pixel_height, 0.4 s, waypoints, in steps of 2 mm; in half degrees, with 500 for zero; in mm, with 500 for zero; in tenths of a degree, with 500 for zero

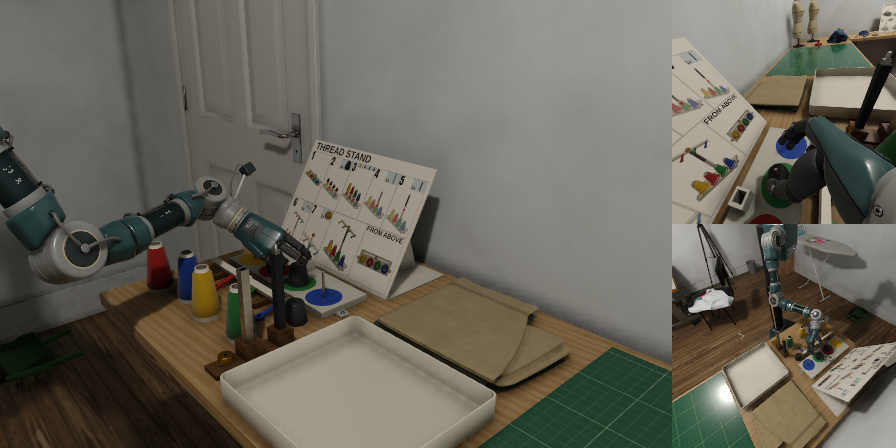R -99 508 1174, 54 73 43, 62 0 -78, 53, tips 15 13 124, 24 80 125, 6 81 125, -10 40 66, -22 40 58. Base. Camera 1384, -1 35 94, 100 2 0

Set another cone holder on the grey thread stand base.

R290251448499534502501t500500500i500500500m500500500r500500500l501499502 B500500500
